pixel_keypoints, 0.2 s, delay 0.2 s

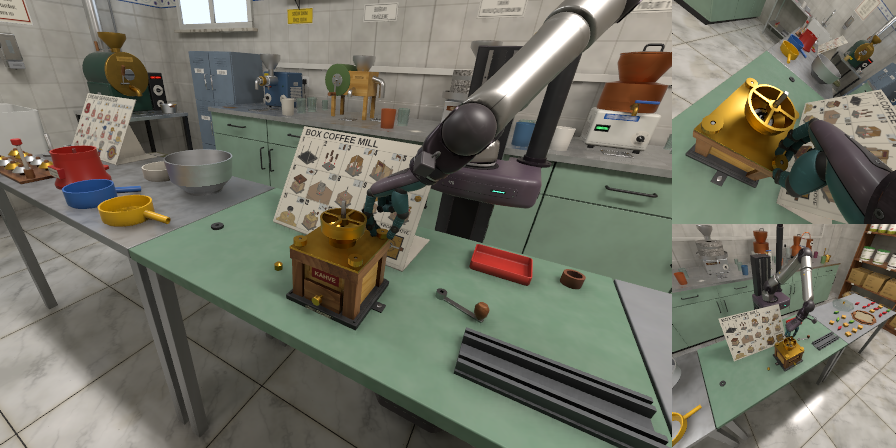R 93 13 609, -4 89 45, -83 -28 48, 16, tips 14 31 124, 24 61 126, 6 62 125, -10 40 61, -21 40 55. Base. Camera 419, 4 -89 -45

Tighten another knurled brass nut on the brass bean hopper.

R553422500549513502543506498t504529488i497484494m499487493r500501495l500501497 B500500500
